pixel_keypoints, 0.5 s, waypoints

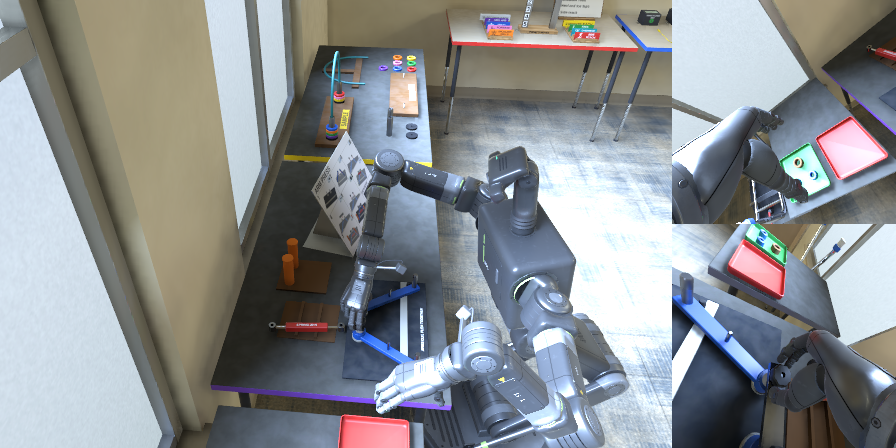R 72 285 1584, 0 77 63, -40 58 -71, 37, tips 15 21 124, 24 73 125, 6 73 125, -10 41 66, -22 40 59. L 149 348 1062, -1 77 63, 99 7 -8, 96, tips 15 12 123, 21 -106 124, 4 -106 125, -13 -107 122, -28 -104 102. Base. Camera 1313, 0 -77 -63

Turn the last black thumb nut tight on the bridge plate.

R524600500526633497520650502t500502500i500490500m500494500r500500500l500500500 L579704500 B500500500
